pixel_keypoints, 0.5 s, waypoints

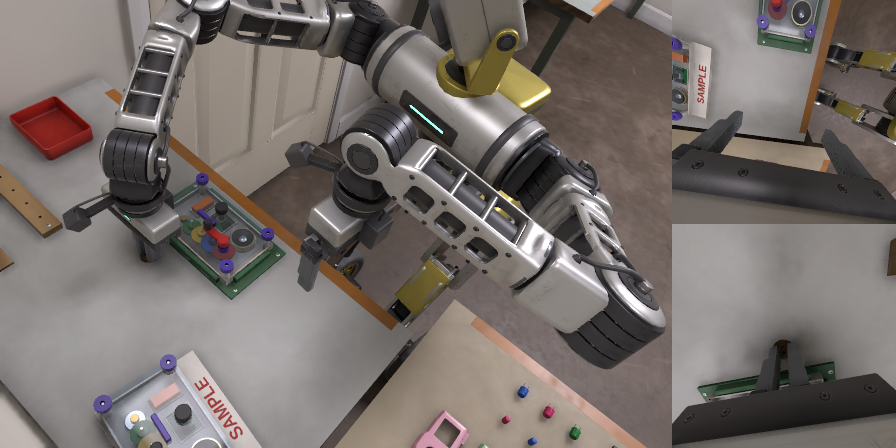R -293 39 822, -18 59 79, -76 -59 27, 12. L 4 41 691, -18 59 78, 68 -50 53, 110. Base. Camera 737, 18 -59 -78

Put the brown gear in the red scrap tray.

R284394450301483459291472454 L522459500534508500467586500 B500500500
